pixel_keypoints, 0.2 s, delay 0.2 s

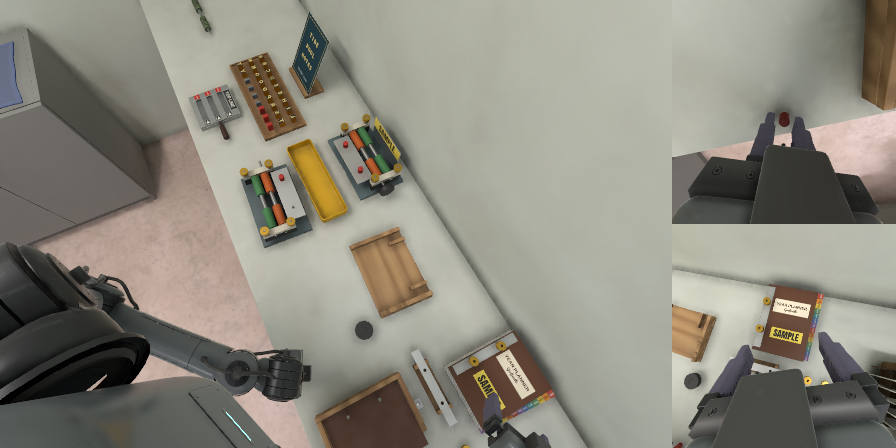R 338 372 607, 38 -10 92, 75 62 -24, 94. L -100 360 794, 0 36 93, 0 93 -36, 27. Base. Head 42 69. Camera 902, 0 -36 -93

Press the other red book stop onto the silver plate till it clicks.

R688864500 L453721518 B500500500
